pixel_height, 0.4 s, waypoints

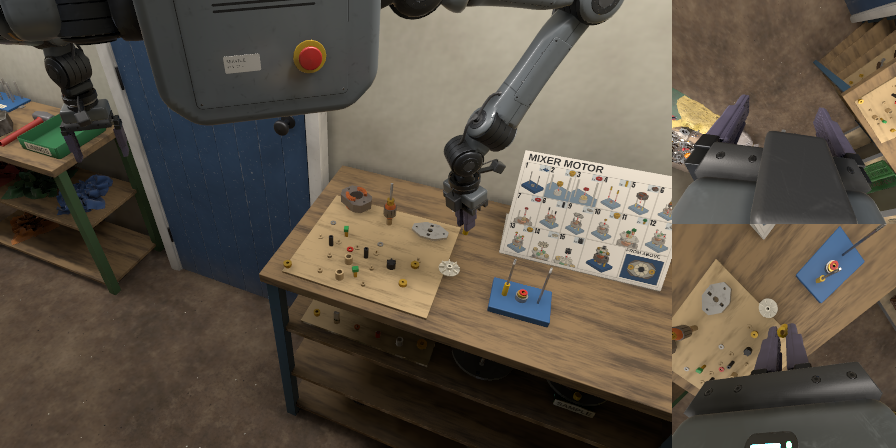R 304 764 881, 20 98 9, 54 -4 -84, 13. L -564 611 971, 0 100 0, 98 0 22, 94. Base. Camera 995, -1 66 76, 100 1 0

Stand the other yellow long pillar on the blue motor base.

R533237231505551491496 L101151385 B500500500
